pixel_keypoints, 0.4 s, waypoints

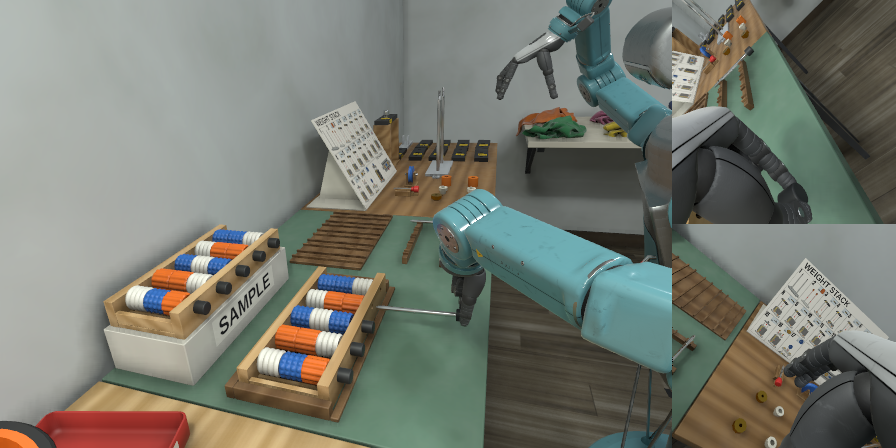R 455 -310 1036, 7 92 37, -88 -12 46, 96, tips 15 -12 123, 21 106 124, 4 106 125. L 204 141 693, 3 92 39, -20 38 -90, 6, tips 16 -32 124, 16 -61 125, 7 -45 64. Base. Camera 447, -7 -93 -37

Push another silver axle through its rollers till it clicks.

R693224500 L584530540571629548572619539t502483494i503518493m500500500
